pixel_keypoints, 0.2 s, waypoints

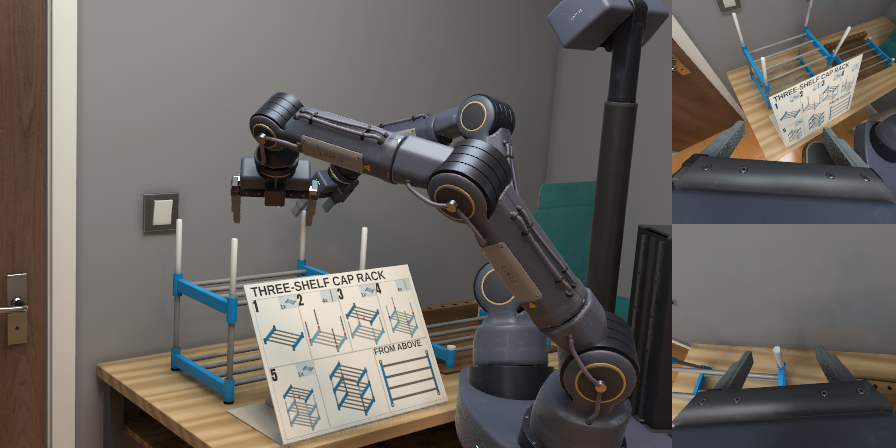R -56 -37 2108, -52 59 61, 70 -11 71, 90. L -106 -14 1510, -9 63 77, 100 4 9, 110. Base. Camera 677, 6 -98 -17

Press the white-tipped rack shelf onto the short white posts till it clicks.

R520437509480495503507483507 L439415501 B500500500
